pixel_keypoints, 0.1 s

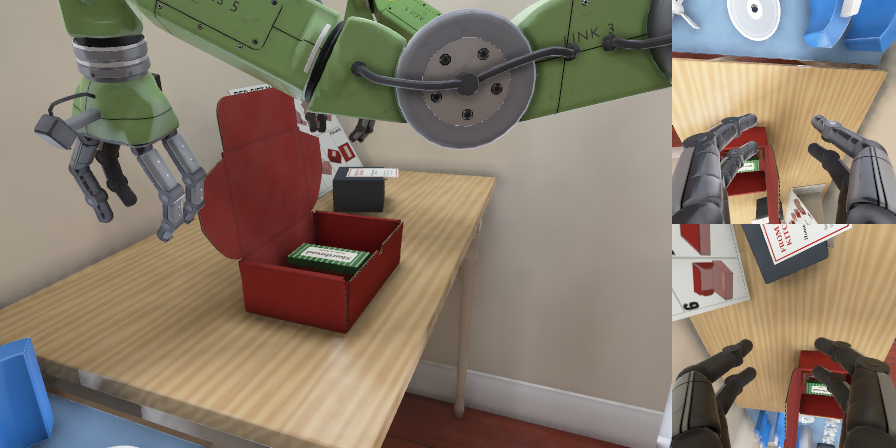R 3 -181 947, -20 95 23, 88 28 -37, 68, tips 18 -42 146, 18 42 146, -18 42 146, -18 -42 146. L -204 -14 525, -4 82 57, -93 -24 28, 60, tips 18 38 147, 18 -38 147, -18 -38 147, -18 38 147. Base. Camera 357, -3 -94 -35

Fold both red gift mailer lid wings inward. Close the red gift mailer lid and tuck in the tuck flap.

R502273458473366455504378463t500512500i500488500m500488500r500512500 L326318593321458575365475588t500492500i500508500m500508500r500492500 B500500500
